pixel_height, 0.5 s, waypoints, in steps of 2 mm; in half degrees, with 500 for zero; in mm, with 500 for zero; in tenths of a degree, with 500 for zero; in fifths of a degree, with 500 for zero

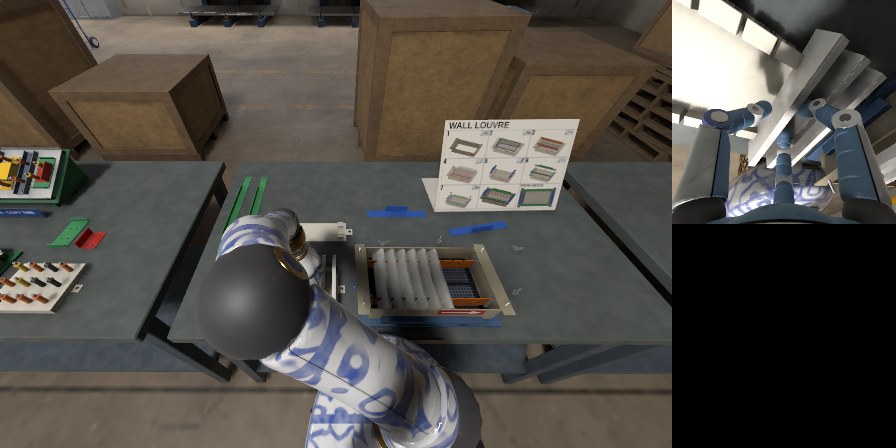R -66 654 354, 20 98 0, 98 -20 0, 32, tips 0 -24 147, 21 12 147, -21 12 147. Base. Head 0 49. Camera 1546, 0 75 66, 100 0 0

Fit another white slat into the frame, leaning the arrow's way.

R311281445500500507485t500508500i492496500m506496500 B500500500
